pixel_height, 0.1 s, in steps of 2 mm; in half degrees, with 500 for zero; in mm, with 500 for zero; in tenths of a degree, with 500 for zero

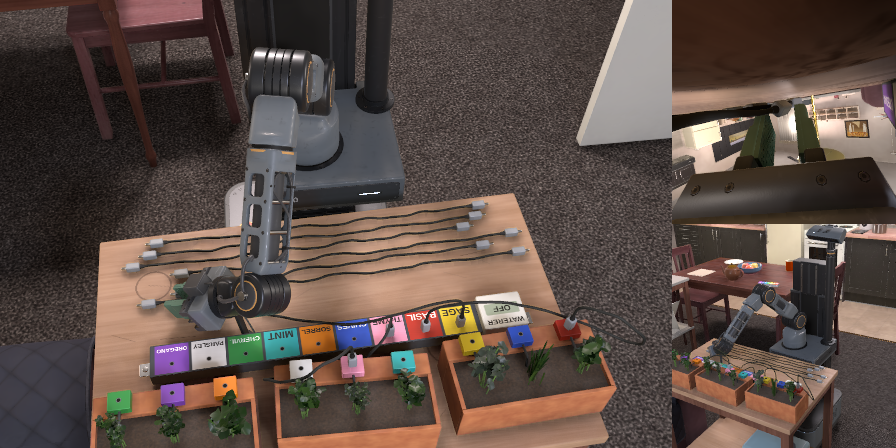R -266 1097 685, -79 54 27, -32 0 -95, 24. Base. Camera 1886, 0 79 61, 100 0 0

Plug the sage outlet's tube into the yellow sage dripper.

R180301393500500500499 B500500500
